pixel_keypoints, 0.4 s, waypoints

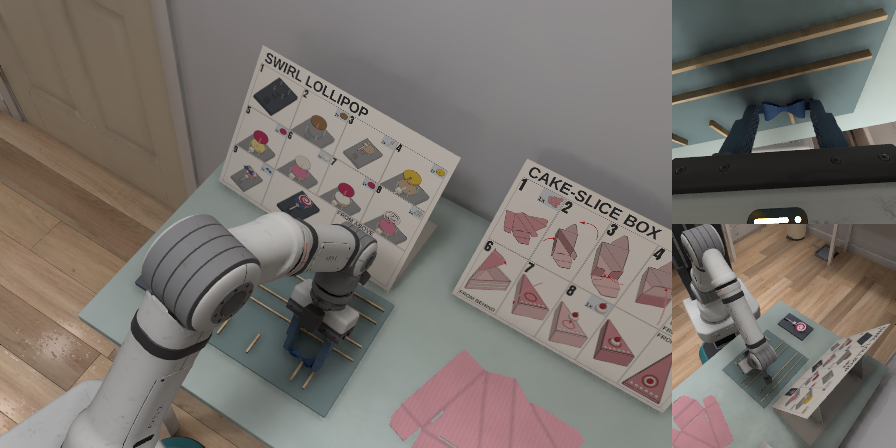R -56 224 1083, -35 82 45, 78 52 -34, 54. Camera 1053, 9 -54 -84

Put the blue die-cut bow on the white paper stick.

R491613499454675498481707502
